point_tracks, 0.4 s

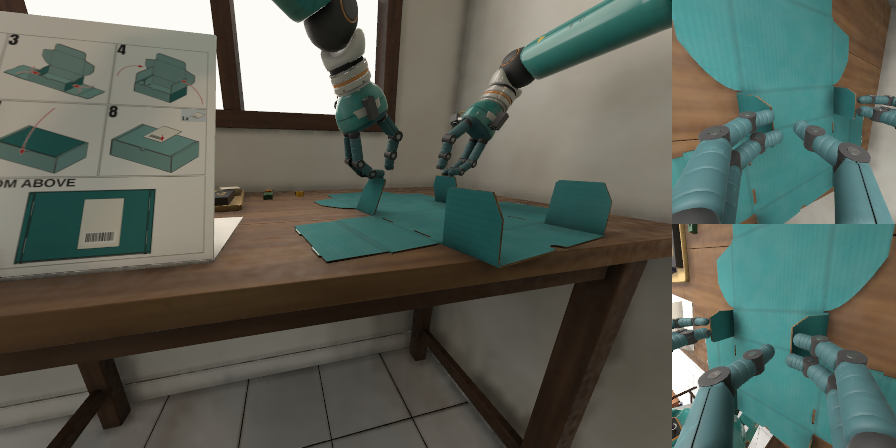R 250 -127 502, -54 82 18, 74 37 56, 15, tips 0 -19 145, 12 18 147, -12 9 144. L 86 -109 436, 40 70 59, 84 -54 9, 15, tips 0 19 145, 12 -18 146, -12 -8 143. Base. Head -18 16. Camera 104, 0 -96 -27
0: (481.8, 118.0, 0.480)
1: (442.7, 162.4, 0.492)
2: (450.1, 170.4, 0.512)
3: (0.000, -0.019, 0.145)
4: (0.012, 0.018, 0.147)
5: (-0.012, 0.009, 0.144)
10: (358.4, 104.4, 0.365)
11: (386.5, 162.4, 0.437)
12: (371.7, 171.8, 0.434)
13: (0.000, 0.019, 0.145)
14: (0.012, -0.018, 0.146)
15: (-0.012, -0.008, 0.143)
base: (0.000, 0.000, 0.000)
head: (-0.316, 0.279)

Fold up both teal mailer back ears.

0: (471.2, 126.3, 0.474)
1: (431.4, 171.0, 0.485)
2: (441.7, 180.3, 0.509)
3: (0.000, -0.019, 0.146)
4: (0.012, 0.018, 0.146)
5: (-0.012, 0.027, 0.149)
10: (373.4, 118.9, 0.378)
11: (399.1, 171.6, 0.452)
12: (381.2, 182.8, 0.449)
14: (0.012, -0.018, 0.147)
15: (-0.012, -0.026, 0.148)
